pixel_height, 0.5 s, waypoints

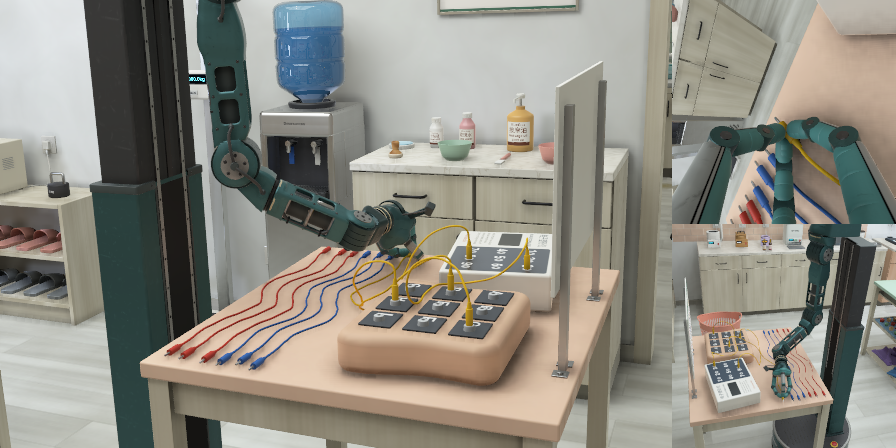R 143 527 1848, 42 65 64, -35 76 -54, 5, tips 0 -8 148, 11 6 150, -11 6 150. Base. Camera 552, -1 24 97, 100 4 0

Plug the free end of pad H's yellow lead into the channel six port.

R410241044500500500495t500499500i493496496m507496496 B500500500
